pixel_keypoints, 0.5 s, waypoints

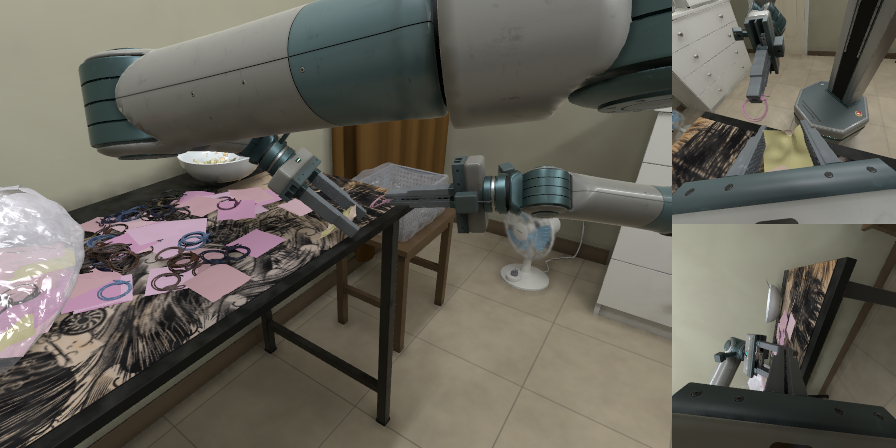R 110 -51 795, -89 0 46, 20 90 38, 2. L 35 -7 788, 78 62 10, -24 45 -86, 60. Camera 1136, -2 -89 -46

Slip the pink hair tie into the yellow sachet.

R616454474547458454549470452 L468433499513508499522480499
